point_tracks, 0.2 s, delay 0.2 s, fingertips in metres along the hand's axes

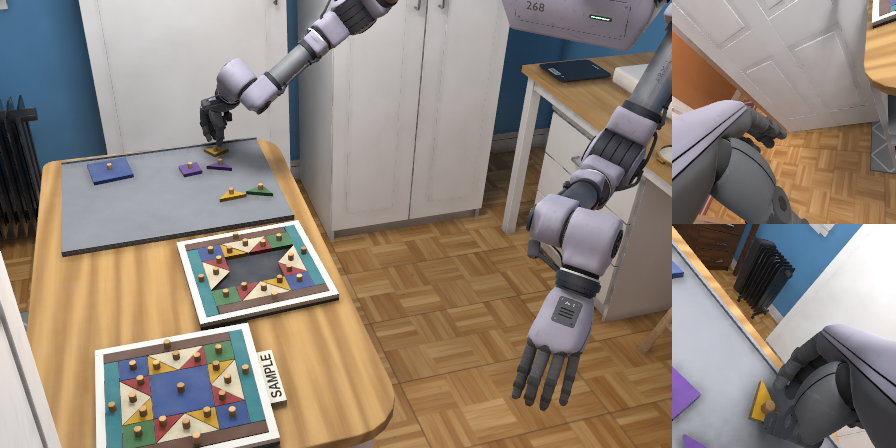R -309 -218 1813, -1 83 56, -61 -45 65, 23, tips 15 28 124, 22 66 125, 5 65 125, -11 40 66, -27 37 59. L 309 224 1086, -1 83 56, 54 -47 70, 96, tips 15 12 123, 26 -105 124, 5 -106 125, -16 -106 122, -40 -102 103. Base. Camera 894, 1 -83 -56
0: (210.1, 94.0, 1.746)
1: (218.3, 140.8, 1.799)
2: (210.0, 134.6, 1.827)
3 thumb: (0.015, 0.028, 0.124)
4 index: (0.022, 0.066, 0.125)
5 middle: (0.005, 0.065, 0.125)
6 ring: (-0.011, 0.040, 0.066)
7 little: (-0.027, 0.037, 0.059)
10: (550.9, 310.1, 1.018)
11: (548.7, 347.2, 1.126)
12: (523.1, 393.5, 1.045)
13 thumb: (0.015, 0.012, 0.123)
14 index: (0.026, -0.105, 0.124)
15 middle: (0.005, -0.106, 0.125)
16 ring: (-0.016, -0.106, 0.122)
17 little: (-0.040, -0.102, 0.103)
base: (0.000, 0.000, 0.000)

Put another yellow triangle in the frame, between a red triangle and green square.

0: (210.5, 101.6, 1.756)
1: (217.3, 146.8, 1.813)
2: (211.6, 142.5, 1.832)
3 thumb: (0.015, 0.035, 0.124)
4 index: (0.022, 0.058, 0.125)
5 middle: (0.005, 0.058, 0.125)
10: (550.9, 310.0, 1.018)
11: (548.7, 347.1, 1.126)
12: (523.1, 393.5, 1.045)
